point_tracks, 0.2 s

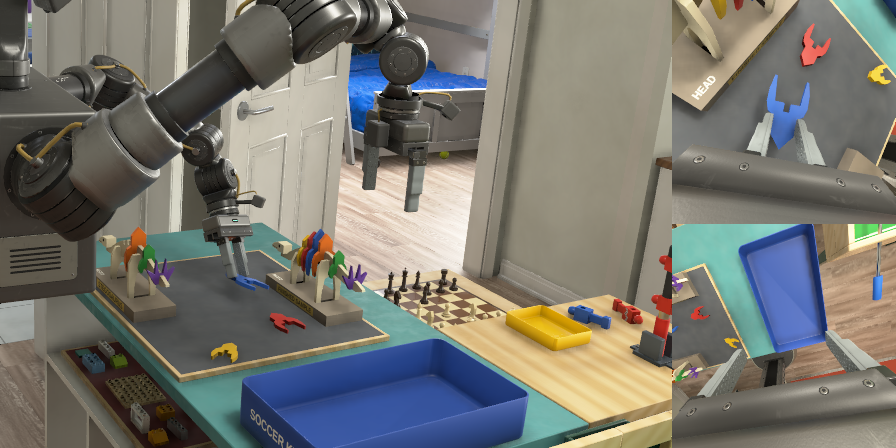R 84 -48 1534, -9 95 30, 50 30 -81, 110. L -208 102 2091, 24 96 -13, -53 1 -85, 31. Camera 1577, 9 -95 -30
0: (397.0, 115.8, 1.497)
1: (366.7, 180.5, 1.586)
2: (412.5, 203.9, 1.481)
10: (223.9, 216.5, 2.106)
11: (229.1, 271.8, 2.069)
12: (243.8, 270.4, 2.112)

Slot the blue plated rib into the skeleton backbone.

0: (396.9, 115.8, 1.497)
1: (366.6, 180.5, 1.586)
2: (412.5, 203.8, 1.481)
10: (213.2, 203.7, 2.089)
11: (217.9, 258.0, 2.047)
12: (224.4, 260.1, 2.085)
